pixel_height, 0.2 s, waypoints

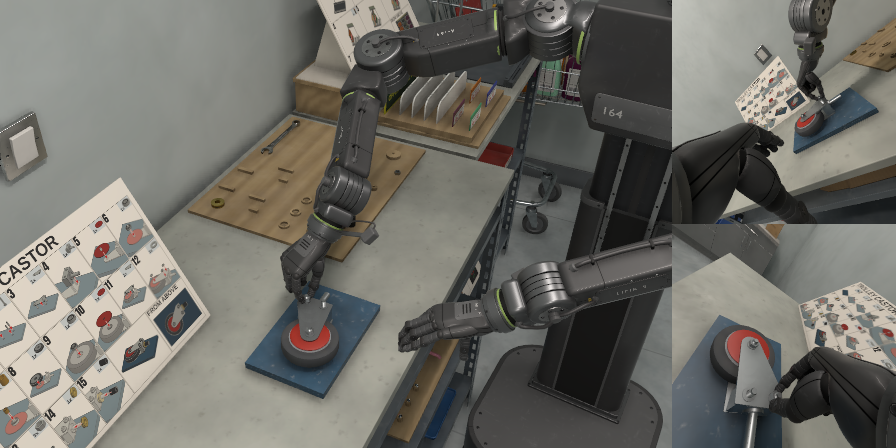R -54 868 926, 0 100 0, -79 0 -61, 2, tips 13 29 105, 15 49 106, 6 38 58, -8 34 53, -18 33 48. L 152 822 761, -29 96 3, 95 29 -11, 81, tips 13 10 103, 18 -89 104, 3 -90 105, -11 -90 102, -24 -88 86. Base. Camera 938, 0 61 79, 100 0 0

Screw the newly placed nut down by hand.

R305294071500501500506t501496499i497506499m500500499l500500500 L433345117 B500500500
